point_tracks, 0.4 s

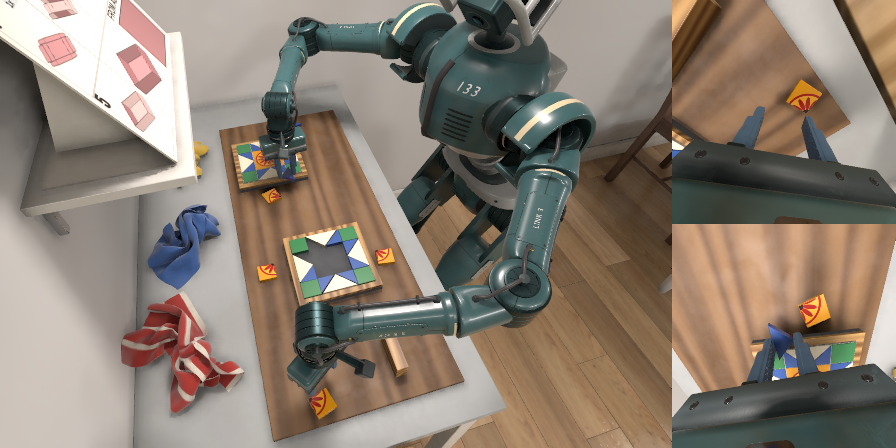R -135 -143 1115, 0 63 77, -93 29 -24, 27. L -28 285 770, 1 63 78, -61 62 -50, 53. Base. Camera 842, -1 -64 -77
0: (280.8, 135.0, 1.022)
1: (293.6, 168.1, 1.120)
2: (277.2, 172.6, 1.109)
10: (317.2, 349.7, 0.677)
11: (307.3, 390.6, 0.752)
12: (331.9, 359.6, 0.788)
base: (0.000, 0.000, 0.000)

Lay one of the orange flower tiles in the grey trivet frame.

0: (291.0, 159.6, 0.963)
1: (300.9, 191.7, 1.063)
2: (289.0, 198.1, 1.048)
10: (316.7, 373.7, 0.668)
11: (302.7, 408.0, 0.748)
12: (336.0, 385.3, 0.773)
